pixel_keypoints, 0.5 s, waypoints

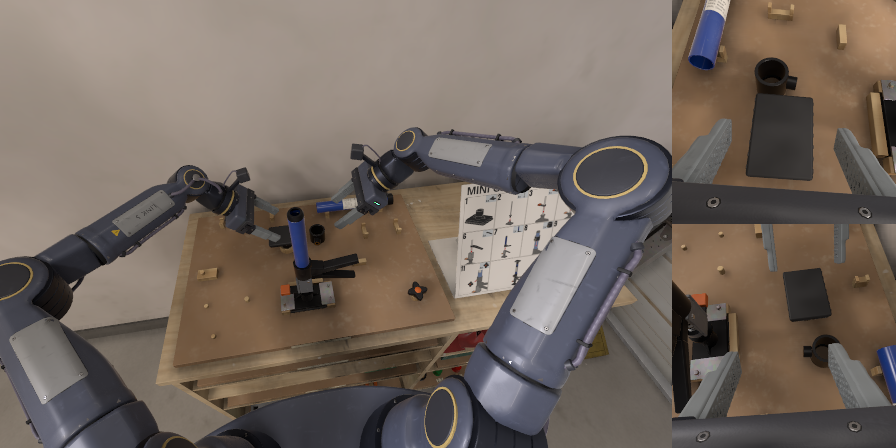R 7 -31 708, -68 51 53, -10 -78 62, 70. L -161 -2 778, 70 37 61, 16 75 -64, 83. Base. Camera 724, 0 -65 -76

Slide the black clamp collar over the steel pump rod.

R516472693485524680484487671 L396469500438521500437476500 B500500500
